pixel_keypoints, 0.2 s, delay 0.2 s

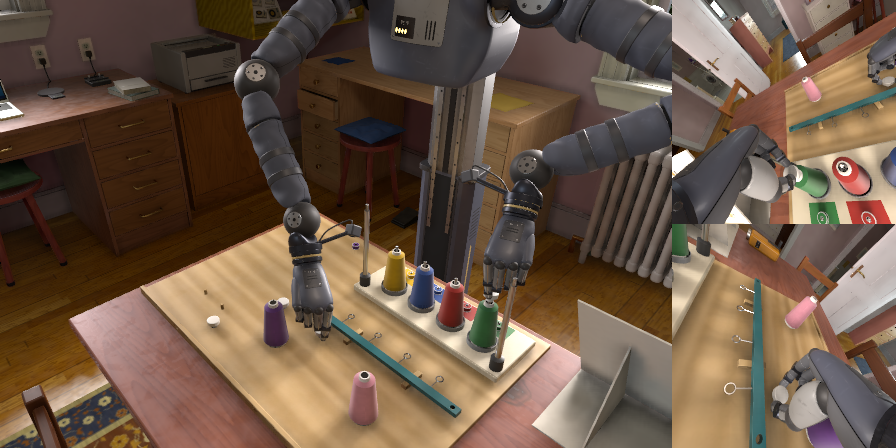R -29 210 1028, 0 86 52, 22 50 -84, 10, tips 15 29 124, 15 64 126, 7 45 63, -10 42 56, -22 42 51. L 282 117 927, 0 86 52, 46 -46 76, 3, tips 14 -33 125, 16 -59 126, 7 -43 74, -10 -40 66, -21 -39 60. Base. Camera 746, -1 -85 -52

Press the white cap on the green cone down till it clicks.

R483585498484651495486661503t501514496i502486496m500500500r500500500l501499501 L664523506655601504653609508t501493500i500499500m500499499r500500500l500500500 B500500500
